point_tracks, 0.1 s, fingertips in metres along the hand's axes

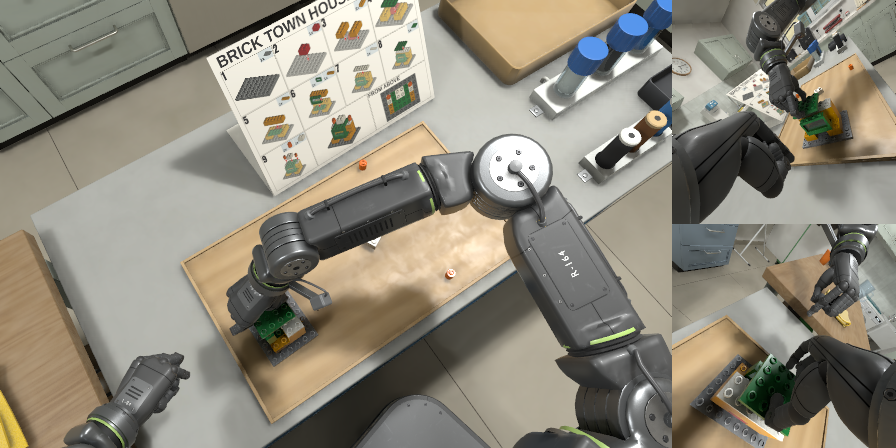R -119 149 783, 8 31 95, -81 57 -12, 23, tips 13 14 91, 13 63 92, 6 37 55, -8 35 48, -18 35 44. L -229 228 723, 19 12 97, -38 93 -4, 0, tips 17 -37 68, 15 -39 104, 5 -37 62, -8 -34 55, -19 -32 50. Base. Camera 1733, 1 -38 -93
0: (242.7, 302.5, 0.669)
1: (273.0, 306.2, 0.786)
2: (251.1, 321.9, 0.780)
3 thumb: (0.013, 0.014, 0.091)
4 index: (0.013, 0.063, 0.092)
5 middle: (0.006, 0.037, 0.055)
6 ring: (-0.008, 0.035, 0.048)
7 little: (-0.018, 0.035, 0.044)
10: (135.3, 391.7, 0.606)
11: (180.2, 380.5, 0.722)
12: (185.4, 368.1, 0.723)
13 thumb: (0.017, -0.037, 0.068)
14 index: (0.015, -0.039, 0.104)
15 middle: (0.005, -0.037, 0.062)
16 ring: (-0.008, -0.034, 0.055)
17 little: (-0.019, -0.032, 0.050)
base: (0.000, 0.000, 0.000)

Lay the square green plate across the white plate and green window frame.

0: (243.6, 303.1, 0.674)
1: (269.6, 309.4, 0.789)
2: (255.4, 319.5, 0.786)
3 thumb: (0.013, 0.018, 0.090)
4 index: (0.014, 0.059, 0.090)
5 middle: (0.006, 0.037, 0.054)
6 ring: (-0.009, 0.036, 0.048)
10: (135.7, 391.5, 0.606)
11: (180.4, 380.5, 0.722)
12: (185.6, 368.0, 0.723)
14 index: (0.014, -0.041, 0.105)
